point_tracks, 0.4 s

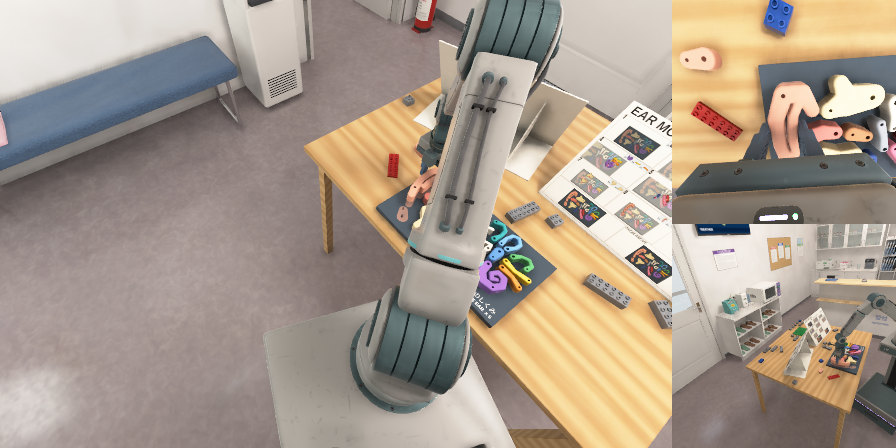R 267 -136 930, 0 53 85, 60 68 -42, 39. Base. Head -16 58. Camera 788, 0 -53 -85
0: (440.7, 144.1, 0.828)
1: (421.7, 168.7, 0.943)
2: (436.8, 181.6, 0.918)
base: (0.000, 0.000, 0.000)
head: (-0.279, 1.013)

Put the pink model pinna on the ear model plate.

0: (438.4, 149.2, 0.843)
1: (421.3, 174.0, 0.956)
2: (433.4, 184.4, 0.935)
